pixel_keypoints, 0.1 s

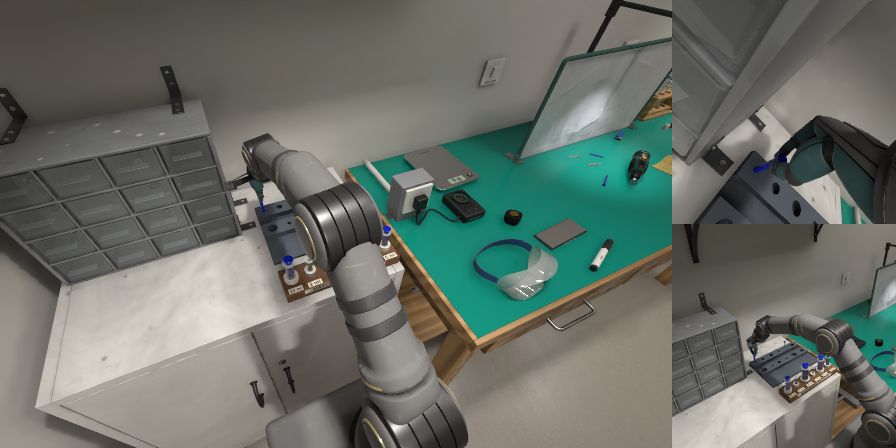R -198 -74 809, 0 69 72, -40 -66 64, 0, tips 13 30 104, 13 47 105, 6 37 54. Base. Head -24 46. Camera 603, 0 -69 -72

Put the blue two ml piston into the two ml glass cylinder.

R412376450422443456421437456t500507498i501493497m500501499
